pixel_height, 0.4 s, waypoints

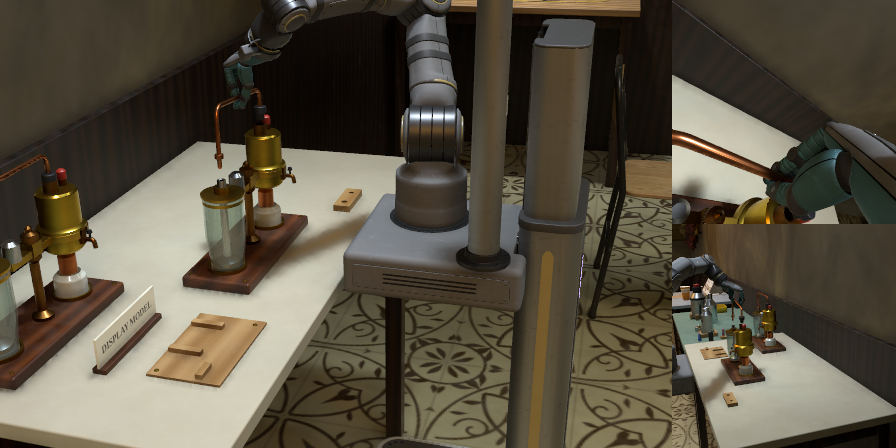R -184 437 1552, -6 100 5, -69 -8 72, 0, tips 13 34 103, 20 40 105, 5 41 103. Base. Camera 733, -1 40 92, 100 3 0

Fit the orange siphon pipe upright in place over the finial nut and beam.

R239109283500501500500t501505499i499497499m499499500 B500500500
